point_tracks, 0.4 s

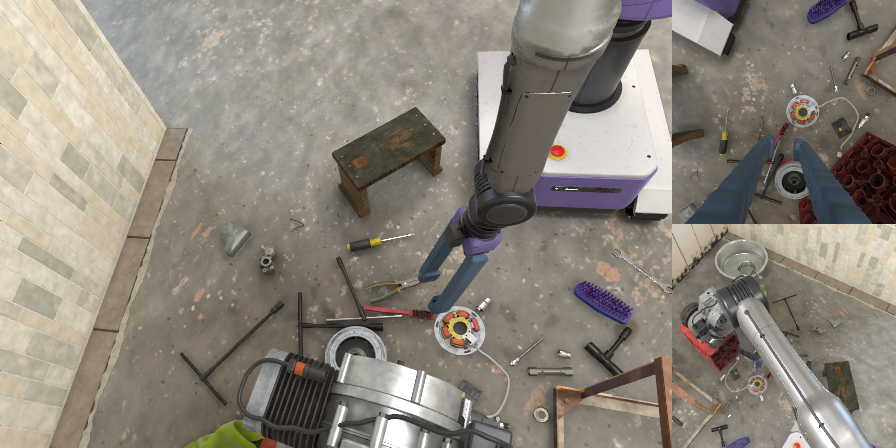R 224 145 1062, -7 48 88, 24 86 -45, 45. Camera 1247, -13 -47 -87
0: (448.8, 266.2, 0.957)
1: (429.2, 274.3, 1.076)
2: (438.8, 300.8, 1.047)

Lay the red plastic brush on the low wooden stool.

0: (452.2, 282.9, 1.031)
1: (428.0, 284.9, 1.150)
2: (430.5, 311.1, 1.123)
